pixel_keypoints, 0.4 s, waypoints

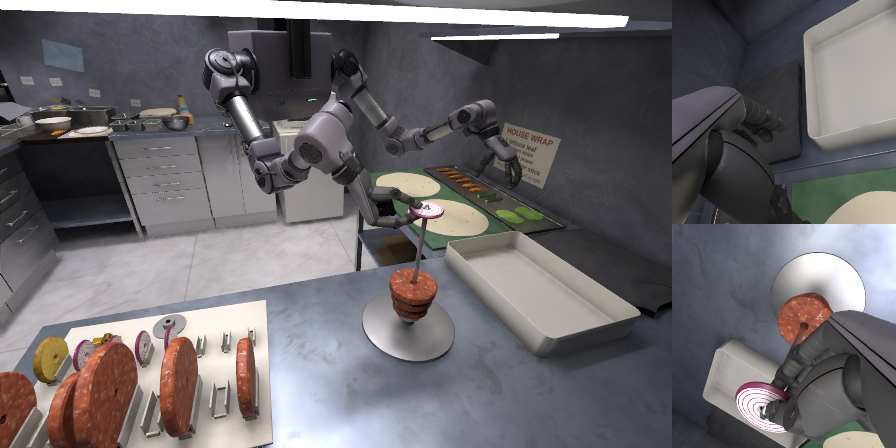R 150 -27 604, 99 9 13, -13 91 40, 3, tips 16 37 124, 21 56 125, 5 54 126, -12 43 56, -28 41 51. L 522 -146 1034, -1 87 50, -63 -39 67, 96, tips 15 12 123, 26 -105 124, 5 -106 125, -16 -106 122, -40 -102 103. Base. Camera 590, 1 -87 -50

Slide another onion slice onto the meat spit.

R515526555573526565571536560t501513495i499494498m500493497r500500500l500500500
